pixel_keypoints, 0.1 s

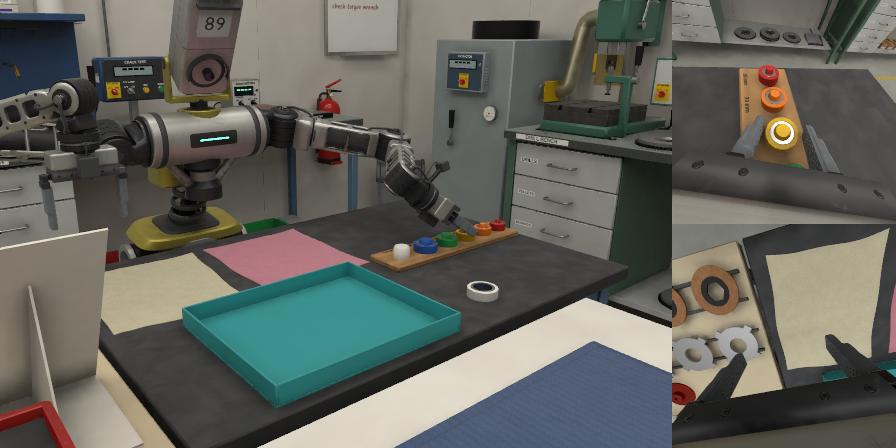R -440 -14 1074, 0 95 30, 80 -18 58, 110. L 303 7 1412, 77 50 40, 29 28 -91, 53. Base. Camera 473, 0 -95 -30

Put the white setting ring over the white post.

L593448483636497480622484481 B500500500
